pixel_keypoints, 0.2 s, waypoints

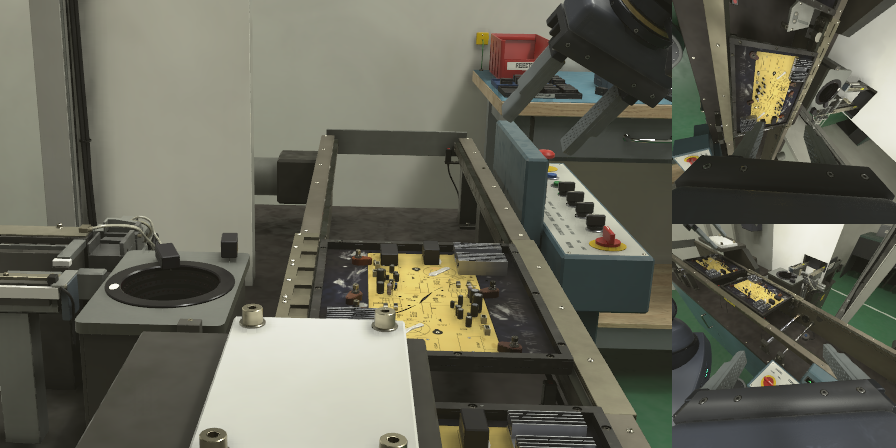R 447 -265 1327, -71 64 -29, -63 -41 65, 110. L 190 -92 812, -51 62 60, -86 -42 -29, 58. Camera 1278, 2 -96 -29

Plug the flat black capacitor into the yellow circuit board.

R844166500 L735213537621334535690395521
